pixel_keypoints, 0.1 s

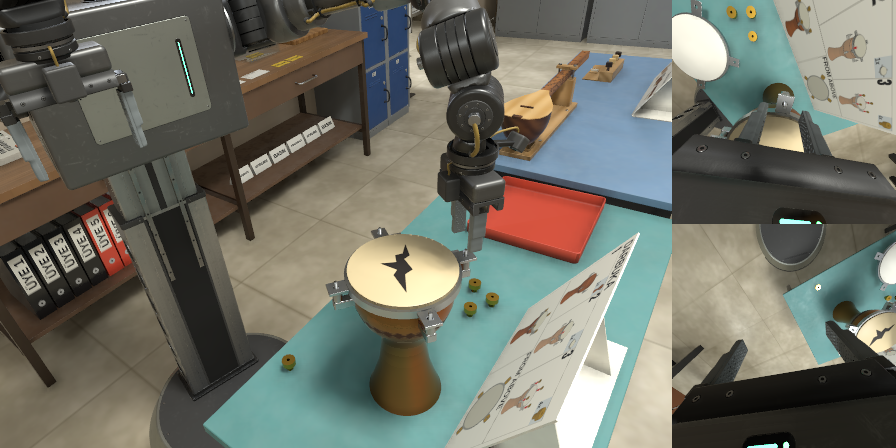R -306 -89 595, 10 82 57, 79 -41 45, 110. L 204 16 744, 10 82 57, 24 53 -81, 44. Base. Camera 780, -10 -82 -57

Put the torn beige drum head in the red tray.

R214246500 L632424508
